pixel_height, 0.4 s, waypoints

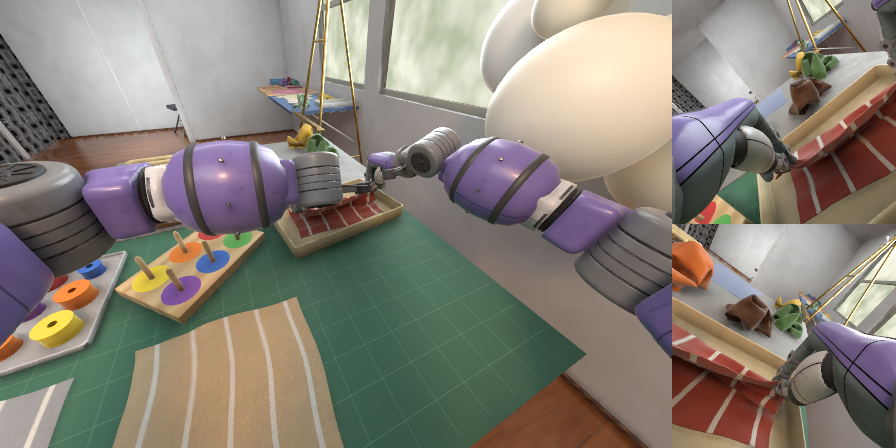R 96 290 545, -14 94 31, -38 -34 86, 0, tips 15 48 123, 22 54 127, 3 46 125, -13 47 122. L -71 290 449, -12 94 32, 34 34 -88, 0, tips 12 -48 124, 21 -51 126, 1 -52 128, -13 -47 122. Base. Head 0 37. Camera 361, 0 60 80, 100 0 0

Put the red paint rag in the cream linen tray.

R372193057495504497501t505531481i497475488m503490494 L307214057495499498500t508465481i498524488m505515491r500499500 E500500
